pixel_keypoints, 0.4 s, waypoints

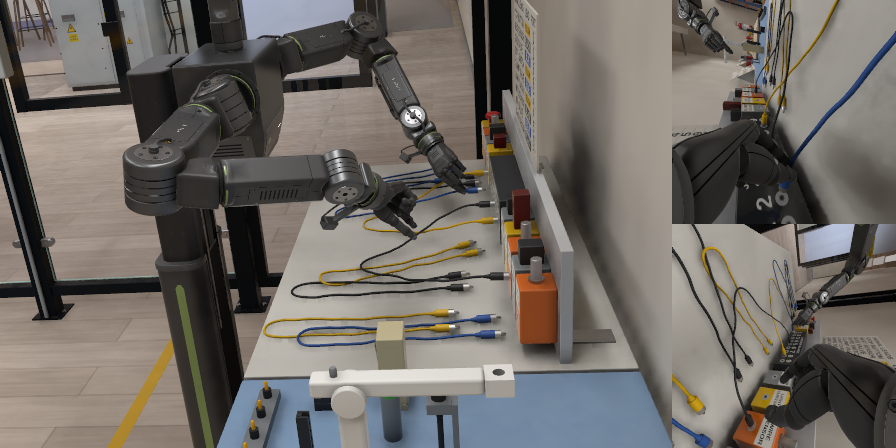R 134 8 1407, 72 66 22, 10 -42 90, 20, tips 13 17 105, 13 62 106, 5 37 62, -8 34 55, -18 32 50. L 298 -83 1871, 71 68 18, 11 -36 93, 0, tips 12 -33 106, 14 -48 106, 6 -37 55, -8 -35 49, -18 -35 44. Base. Camera 721, -10 -92 -38

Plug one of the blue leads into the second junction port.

R526438500574511502574499498t500499500i500500500m500500500l500500500 L594394501628443501629447501t501489496i501509497m500500500r500500500l500500500
